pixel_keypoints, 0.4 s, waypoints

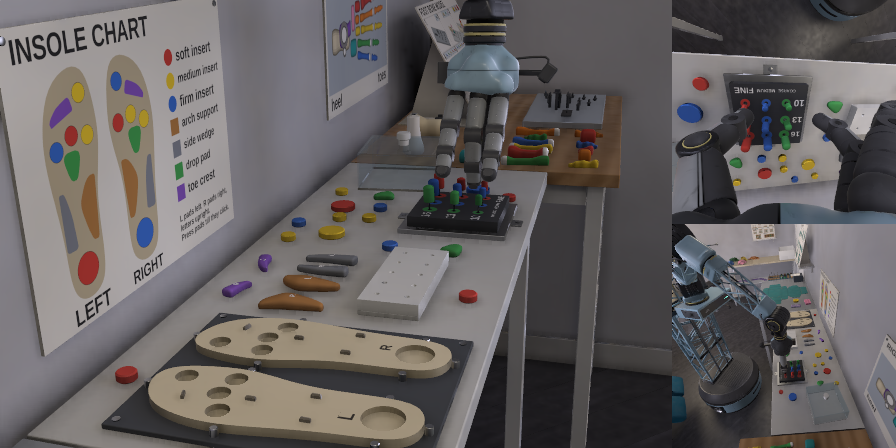R 210 -82 1214, 0 98 20, -31 19 -93, 81, tips 0 -54 177, 30 122 159, 0 50 178, -30 124 157. Base. Camera 1210, -3 -95 -32

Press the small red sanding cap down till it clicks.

R645314511646430508636444512t500501499i500503497m500500500 B500500500
